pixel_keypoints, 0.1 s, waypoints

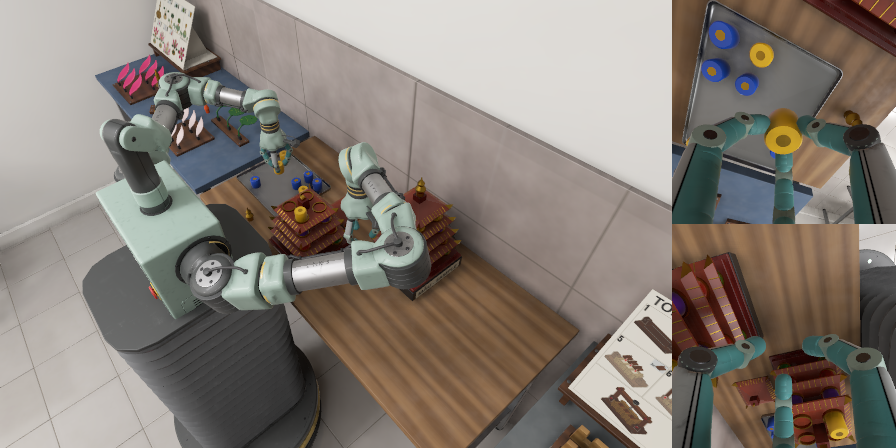R 66 24 1159, 6 68 73, -99 -3 11, 41, tips 0 -29 146, 25 14 147, -25 14 147. L -200 -204 1511, 6 68 74, 7 73 -68, 30, tips 0 22 146, 21 -12 146, -19 -11 146. Base. Camera 1118, -6 -68 -73

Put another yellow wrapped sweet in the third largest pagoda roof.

R523463499533512500513511500t500500500i500500500m500500500 L446370445450419451451410445t500481491i477513487m523513487 B500500500
